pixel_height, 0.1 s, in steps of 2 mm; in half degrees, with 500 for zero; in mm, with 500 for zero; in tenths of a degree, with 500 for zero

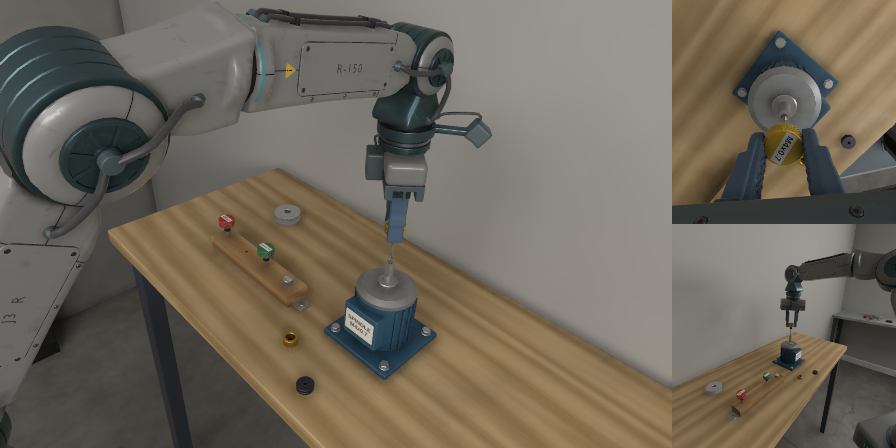R 98 366 552, 2 100 1, -2 1 -100, 28. Base. Camera 1437, 3 55 83, 100 -5 0

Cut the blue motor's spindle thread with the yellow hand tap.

R393225536502561500472 B500500500
